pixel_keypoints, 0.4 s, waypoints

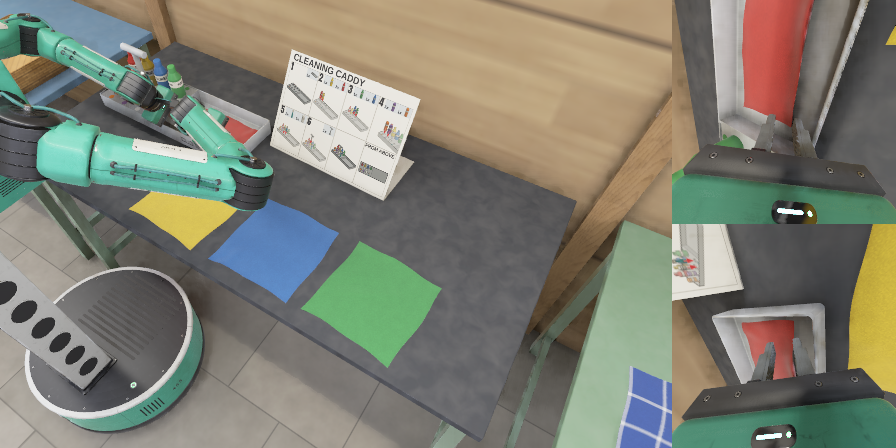R -336 -253 1399, 25 19 95, -45 89 -6, 26. L -506 -337 1461, 26 20 94, -46 89 -6, 26. Base. Camera 1008, 0 -61 -79

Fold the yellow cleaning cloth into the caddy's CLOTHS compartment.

R367323421386360427376376415 L311287425326339419335323430 B500500500
